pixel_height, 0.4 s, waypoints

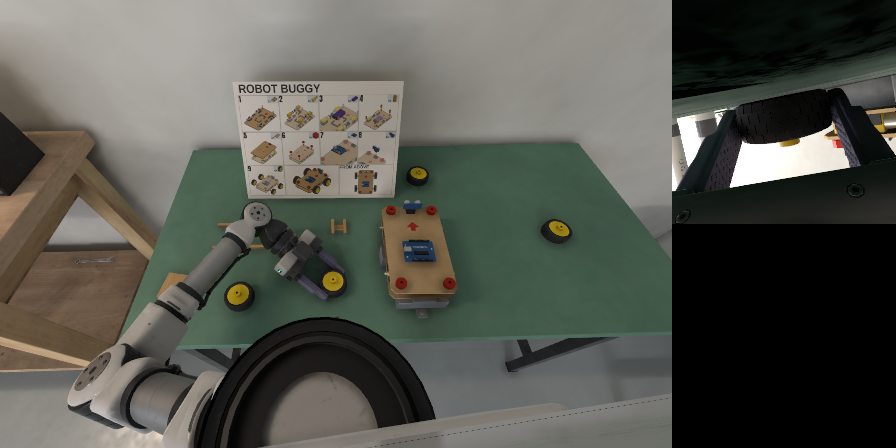R -12 618 280, 77 42 -48, 53 1 85, 63. Base. Head -7 54. Camera 634, 0 81 58, 100 0 0

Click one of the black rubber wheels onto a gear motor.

R330275045500500501490 B500500500
